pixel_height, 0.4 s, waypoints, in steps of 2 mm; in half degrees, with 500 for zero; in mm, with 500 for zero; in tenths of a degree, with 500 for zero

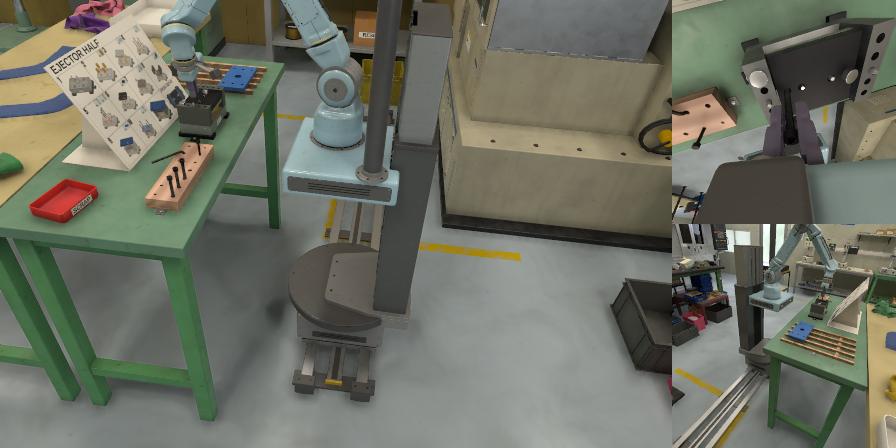R -392 640 1377, 2 98 20, 13 -20 97, 12. Base. Camera 1597, 3 63 78, 100 -4 0

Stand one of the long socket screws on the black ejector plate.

R193092476492500501488 B500499500
